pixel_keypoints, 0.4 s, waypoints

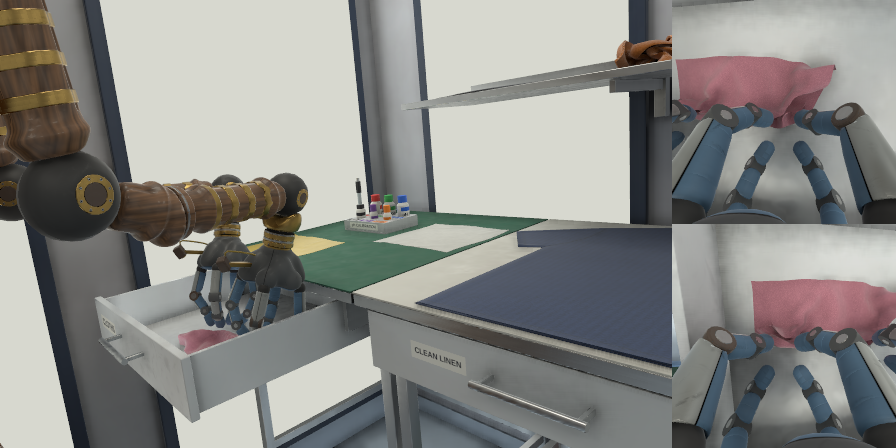R -147 218 975, -19 97 12, 9 -11 99, 43, tips 0 -31 179, 31 0 179, 0 31 179, -31 0 178. L -244 208 1095, 1 99 -11, -99 2 11, 43, tips 0 31 179, 32 0 179, 0 -31 179, -31 0 179. Base. Camera 1083, -11 -98 -17

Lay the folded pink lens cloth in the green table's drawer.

R421498482422596492430579497t500500500i500500500m500501500r500500500 L375490488371572513400566512t500500500i500500500m500500500r500500500 B500500500
